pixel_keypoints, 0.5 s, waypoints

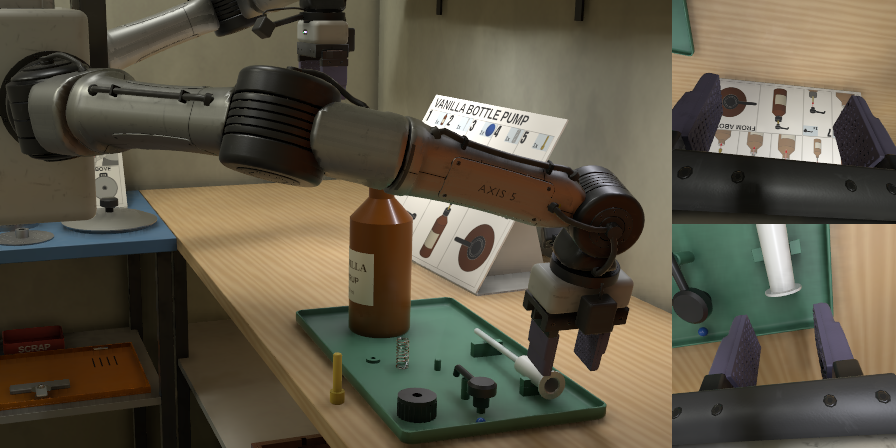R 246 140 1066, -9 89 45, 96 -6 29, 46. L -22 -208 1529, -1 98 22, -33 -21 92, 94. Base. Camera 443, 1 -97 -22

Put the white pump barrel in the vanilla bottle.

R741604520692748519745738519 B500500500
